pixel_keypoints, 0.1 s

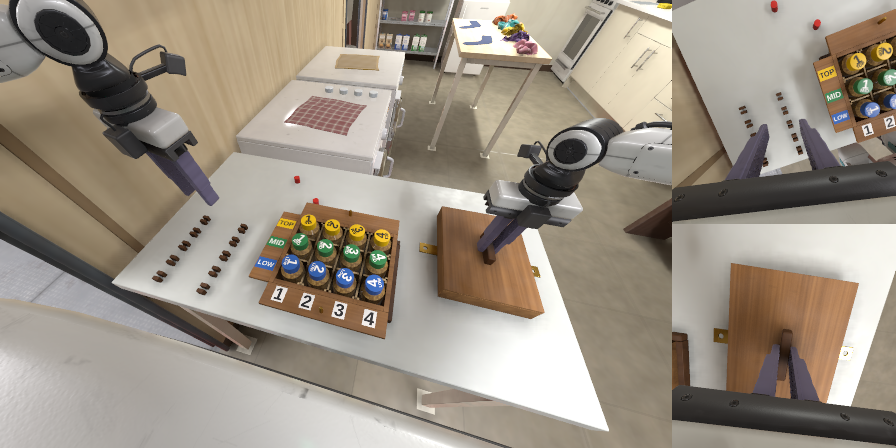R 349 51 528, 0 63 78, 97 20 -16, 16. L -268 -62 451, 5 55 83, 89 35 -28, 51. Base. Head 15 51. Camera 501, 0 -63 -78

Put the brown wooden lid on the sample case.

R690464452650521458660523464 L321374499 B500500500 E500500
